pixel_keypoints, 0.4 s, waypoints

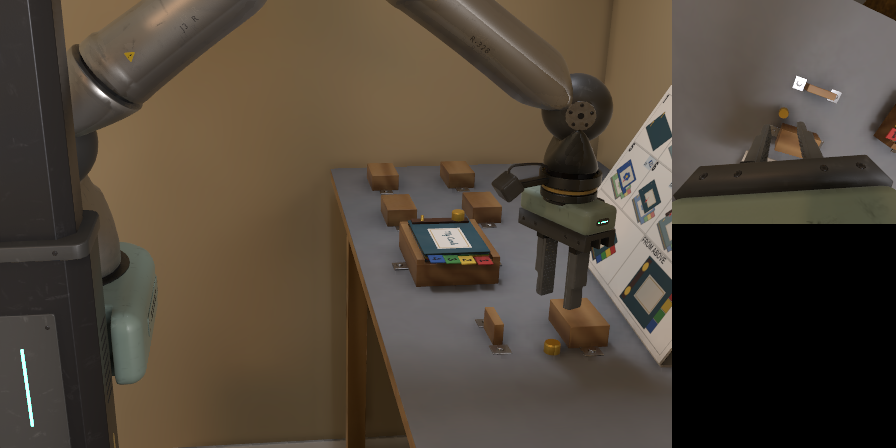R 267 80 1075, 0 94 35, -50 -31 81, 36. Base. Camera 535, 0 -94 -35

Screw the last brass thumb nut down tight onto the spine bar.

R729481503738634503704609502 B500500500
